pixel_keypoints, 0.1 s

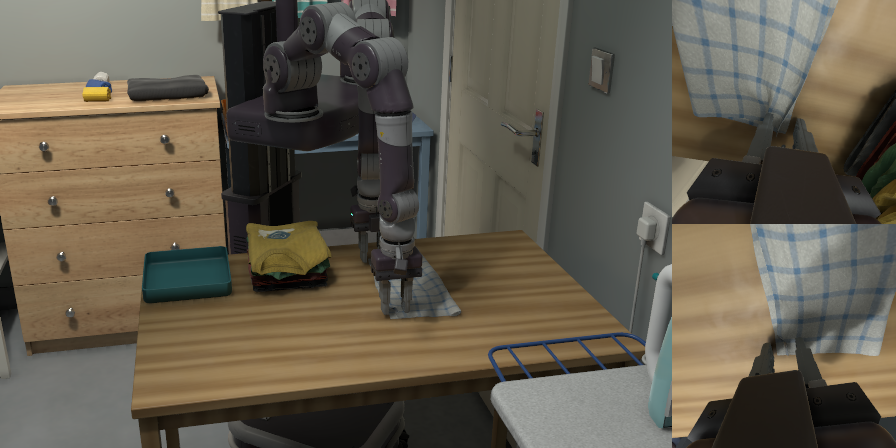R 122 168 1608, 0 92 39, 98 -8 18, 33. L 85 73 1843, 1 92 39, -98 9 -19, 31. Base. Camera 792, -1 -92 -38

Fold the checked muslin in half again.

R554542498538623498566618499 L530474499520546499541543499 B500500500
